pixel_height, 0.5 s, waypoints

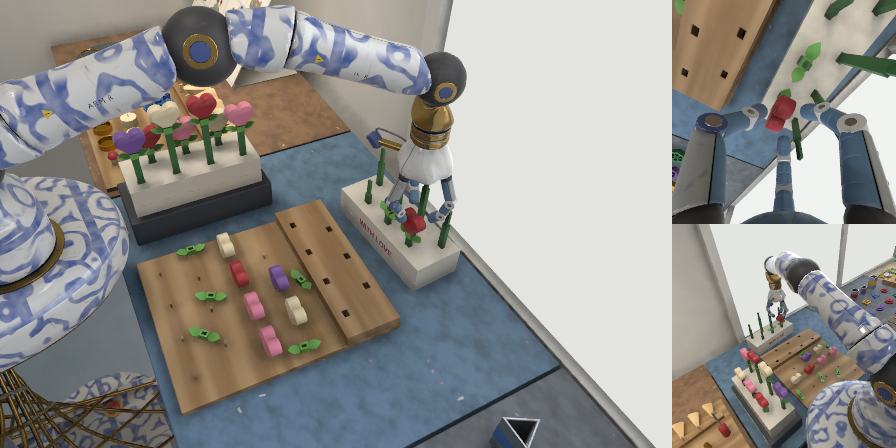R 162 646 682, 1 100 0, 85 -1 52, 43, tips 0 -30 147, 26 15 147, -26 15 146. Base. Camera 792, 2 71 70, 100 -4 0

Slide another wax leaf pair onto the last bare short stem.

R369214168500479501491t500503500i497499500m501499501 B500500500
